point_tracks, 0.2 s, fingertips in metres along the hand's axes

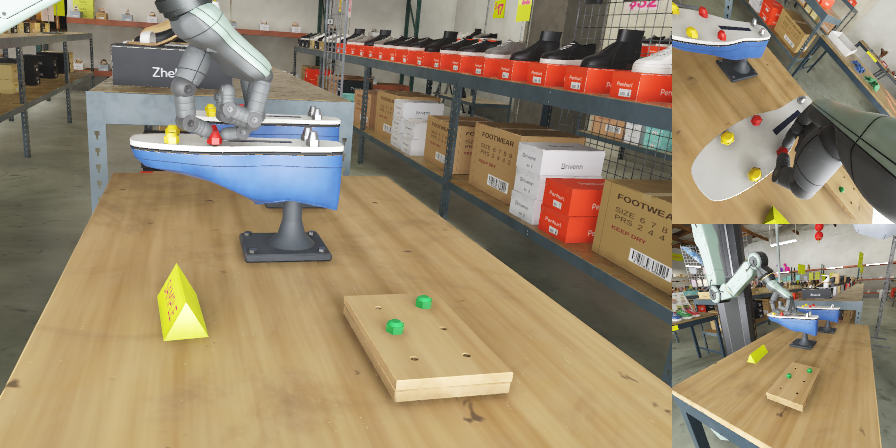R -152 -104 781, -19 96 21, 83 4 56, 2, tips 22 40 128, 24 72 131, 8 52 86, -13 49 76. Base. Camera 297, 6 -96 -29
0: (229.2, 44.3, 0.756)
1: (206.5, 139.9, 0.775)
2: (223.1, 141.9, 0.788)
3 thumb: (0.022, 0.040, 0.128)
4 index: (0.024, 0.072, 0.131)
5 middle: (0.008, 0.052, 0.086)
6 ring: (-0.013, 0.049, 0.076)
base: (0.000, 0.000, 0.000)

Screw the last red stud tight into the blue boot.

0: (228.2, 44.4, 0.750)
1: (205.0, 139.7, 0.777)
2: (220.9, 142.3, 0.783)
3 thumb: (0.023, 0.050, 0.124)
4 index: (0.026, 0.060, 0.126)
5 middle: (0.008, 0.052, 0.082)
6 ring: (-0.013, 0.049, 0.073)
